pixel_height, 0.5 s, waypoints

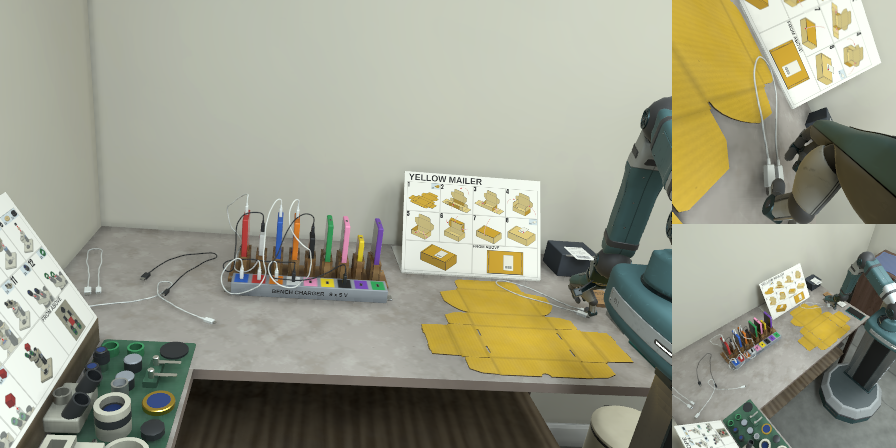R 729 692 1309, 32 94 9, -15 -5 99, 18, tips 17 24 106, 17 70 108, 6 44 75. Base. Camera 707, 4 37 93, 100 -10 0

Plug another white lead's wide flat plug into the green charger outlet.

R580314000500500500501t500500501i500500500m500500500 B500500500
